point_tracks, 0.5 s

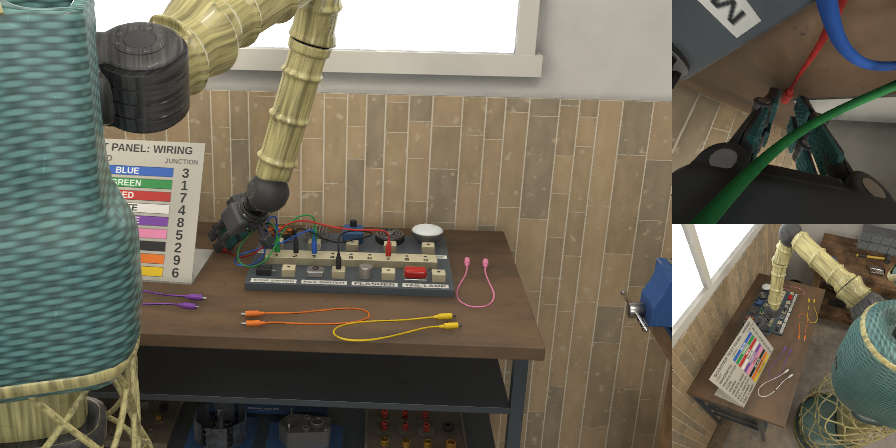R -256 32 2025, -50 43 75, -75 21 -62, 22. Base. Camera 775, 2 -94 -35
0: (244.5, 214.3, 1.935)
1: (229.5, 235.3, 2.038)
2: (214.2, 239.4, 2.012)
base: (0.000, 0.000, 0.000)

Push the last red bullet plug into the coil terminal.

0: (244.4, 216.4, 1.937)
1: (227.7, 237.4, 2.038)
2: (216.0, 240.6, 2.018)
base: (0.000, 0.000, 0.001)
